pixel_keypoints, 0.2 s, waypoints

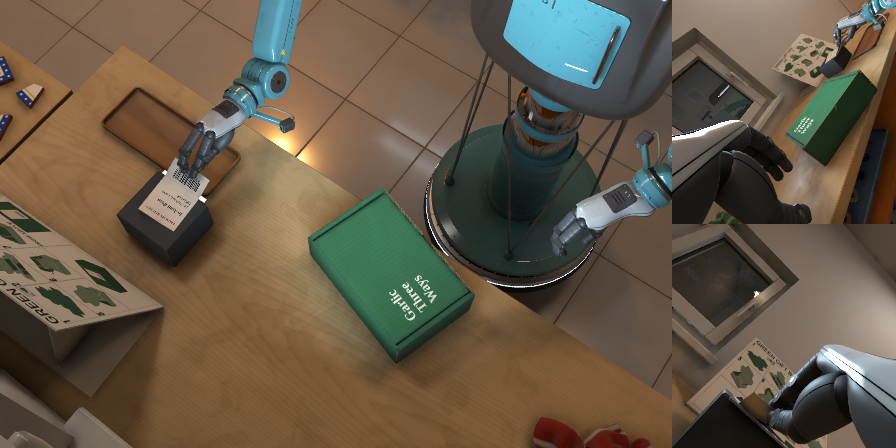R -251 -94 1465, -51 84 19, -33 1 -94, 0, tips 15 39 124, 21 49 125, 4 53 125. L 379 29 1331, -23 59 77, 89 -19 41, 40, tips 16 -19 124, 21 -74 125, 4 -74 125. Base. Camera 1382, -2 -42 -91

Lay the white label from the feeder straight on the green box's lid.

R391317488360407488354406488t501509497i500498498m500499499 L771456500750519501719531499t500500500i500500500m501500500 B500500500
